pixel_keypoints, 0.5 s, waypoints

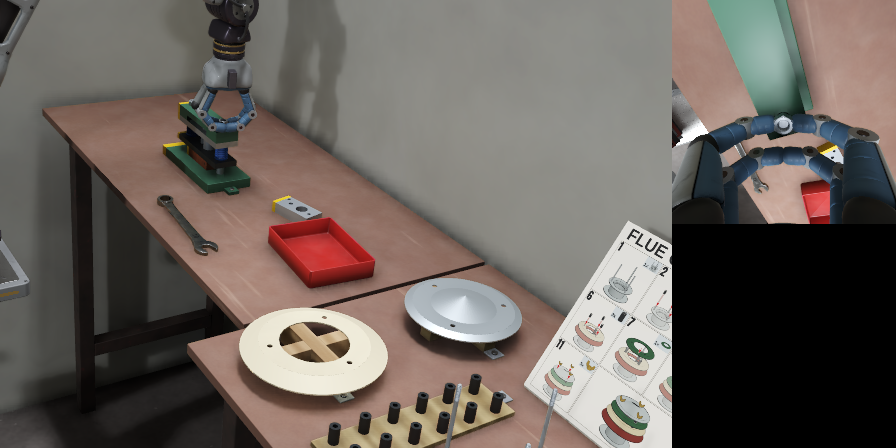R -218 -183 1789, -11 89 44, 95 -3 30, 12, tips 18 -14 131, 18 14 131, -18 4 127, -18 -7 128. Camera 1650, 10 -89 -45

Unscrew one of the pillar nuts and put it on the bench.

R397269503390358502396354505t500510493i499482489m500490494r500510494
